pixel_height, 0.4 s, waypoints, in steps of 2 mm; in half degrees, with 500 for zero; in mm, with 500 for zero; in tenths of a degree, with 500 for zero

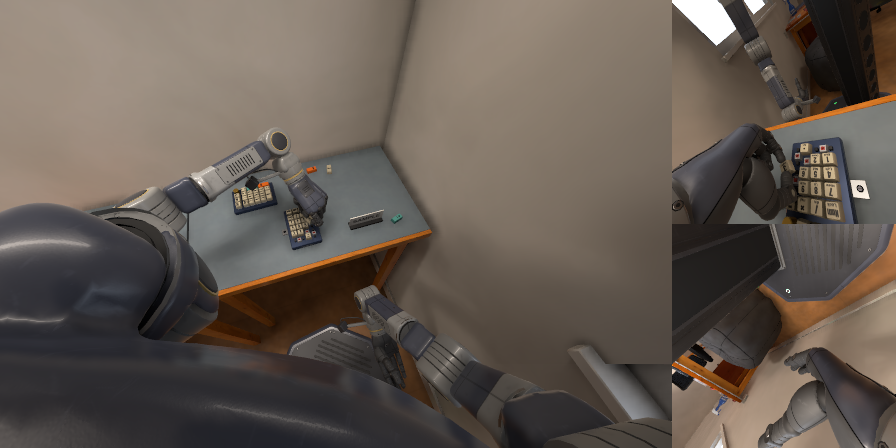R 167 782 -49, 34 -27 -90, 12 96 -24, 96, tips 15 -12 123, 21 106 124, 4 106 125, -13 107 122, -28 104 102. L -72 589 367, 5 100 -3, -72 6 69, 6, tips 18 -31 107, 18 -59 108, 7 -44 66, -10 -41 59, -22 -41 54. Base. Camera 1438, 0 86 52, 100 0 0

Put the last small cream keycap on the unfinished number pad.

R395383328 L307227421499553501496t499498499i500503498m500501501r500500500l500500500 B500500500
